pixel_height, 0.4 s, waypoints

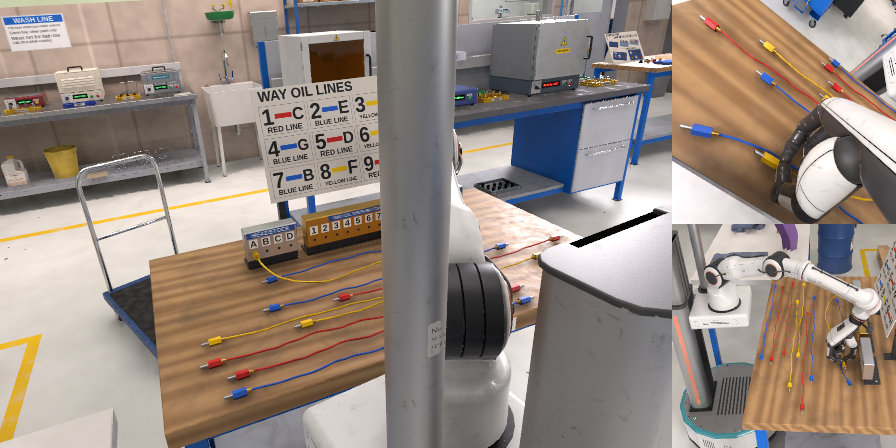R 248 582 1190, -3 98 20, 41 20 -89, 0, tips 25 57 154, 27 78 157, 9 63 92, -14 59 82, -31 59 74. Base. Camera 590, -3 41 91, 100 6 0

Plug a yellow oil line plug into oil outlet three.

R437225038500500500500t501509496i501492496m500501498r499502497l500500498 B500500500
